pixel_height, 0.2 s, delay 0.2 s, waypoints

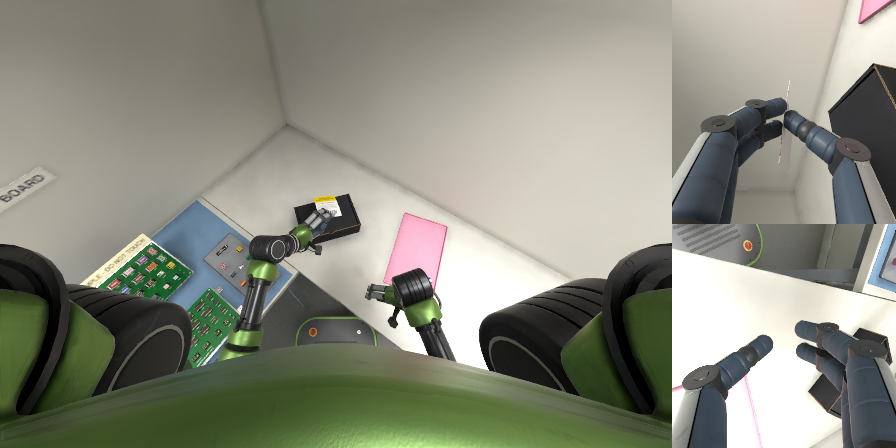R 129 782 137, -47 86 17, -82 -50 28, 20, tips 0 -19 145, 12 18 146, -12 18 147. L -26 674 374, 68 11 72, 0 99 -15, 0, tips 0 7 144, 12 -6 146, -12 -6 146. Base. Head 0 63. Camera 903, 0 89 46, 100 0 0

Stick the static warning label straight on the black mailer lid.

R363261115503489503499t500500500i500500500m500500499 L324205178451485479500t500493497i500507497m500507497 B500500500 E501500
